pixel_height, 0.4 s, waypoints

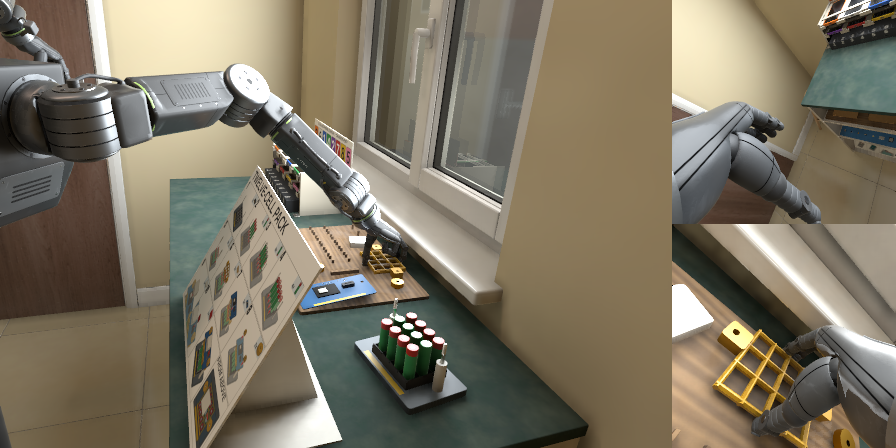R 135 480 973, 0 100 -1, 96 0 28, 72, tips 13 -1 105, 20 84 106, 5 83 105, -8 34 50, -18 33 45. L -676 152 1160, 0 100 0, -28 0 -96, 81, tips 13 10 103, 18 -89 104, 3 -90 105, -11 -90 102, -24 -88 86. Base. Camera 500, 2 38 93, 100 -6 0

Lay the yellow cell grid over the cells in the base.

R382251040500500500486t501524500i500489502m500486500r499501498l500501498 L051085348500500500500 B500500501
